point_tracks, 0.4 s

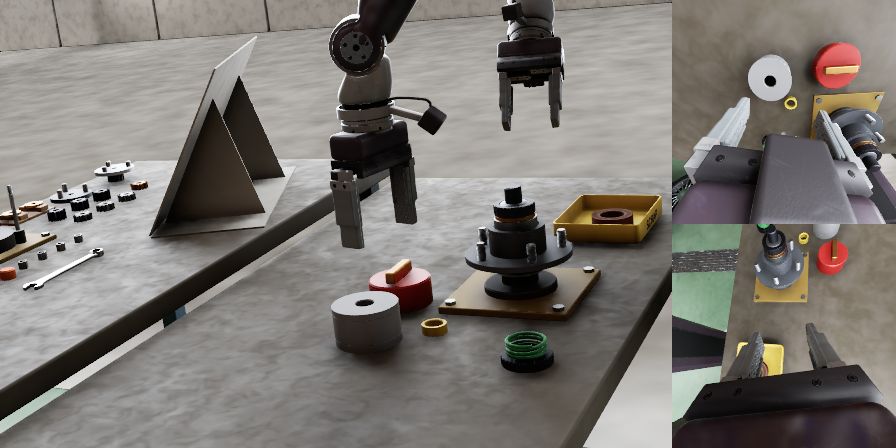R 286 -156 1650, -7 92 -38, -96 5 29, 60. L 53 2 1372, 12 95 27, 65 -28 70, 94. Base. Camera 520, -12 -96 -27
0: (529.7, 47.0, 1.696)
1: (556.8, 115.1, 1.639)
2: (502.4, 119.0, 1.661)
10: (367.3, 128.8, 1.339)
11: (406.9, 211.7, 1.412)
12: (348.8, 238.2, 1.332)
base: (0.000, 0.000, 0.000)

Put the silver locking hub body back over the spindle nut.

0: (529.5, 47.1, 1.696)
1: (556.7, 115.2, 1.639)
2: (502.3, 119.2, 1.661)
10: (348.8, 180.5, 1.342)
11: (372.9, 259.9, 1.426)
12: (345.7, 291.2, 1.323)
